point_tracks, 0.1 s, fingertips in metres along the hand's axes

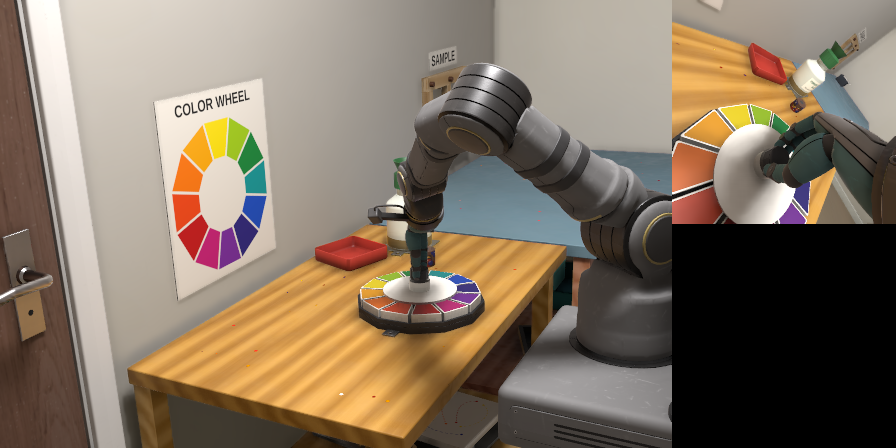R 142 79 1381, 4 96 27, 13 -28 95, 22, tips 15 20 104, 19 54 105, 4 55 105. Base. Camera 552, -6 -96 -29
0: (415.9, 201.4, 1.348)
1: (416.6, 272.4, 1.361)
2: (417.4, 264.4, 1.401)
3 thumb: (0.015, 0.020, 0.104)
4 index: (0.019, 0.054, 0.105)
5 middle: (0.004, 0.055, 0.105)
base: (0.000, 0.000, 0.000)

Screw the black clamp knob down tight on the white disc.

0: (416.8, 201.6, 1.347)
1: (413.0, 270.4, 1.373)
2: (423.1, 266.0, 1.391)
3 thumb: (0.016, 0.049, 0.093)
4 index: (0.017, 0.037, 0.098)
5 middle: (0.004, 0.044, 0.101)
